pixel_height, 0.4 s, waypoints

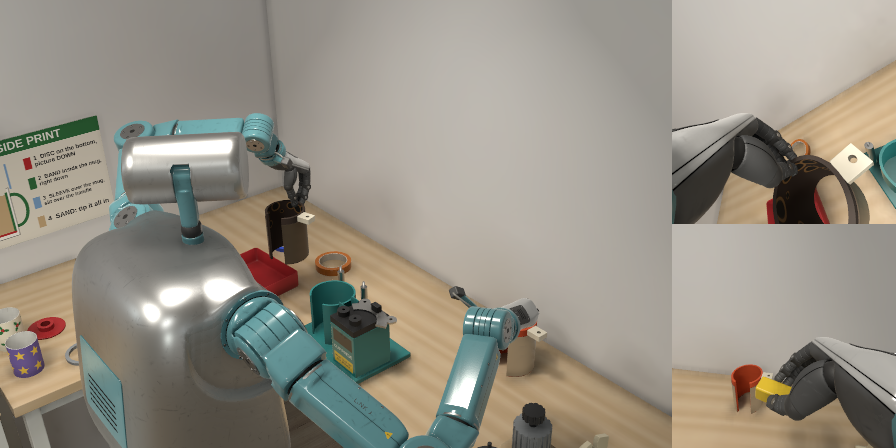R 276 930 1292, -12 76 64, 91 -17 37, 19, tips 15 28 124, 21 62 125, 4 62 125. L -139 874 1756, -3 100 -6, -61 -7 -79, 0, tips 16 -40 124, 24 -54 125, 6 -53 125. Base. Camera 1172, -2 47 88, 100 5 0

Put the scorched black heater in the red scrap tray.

R504324242500500500485t502517495i500492498m500494498 L252184288500467500500t505458474i494522488m499518489 B500500500
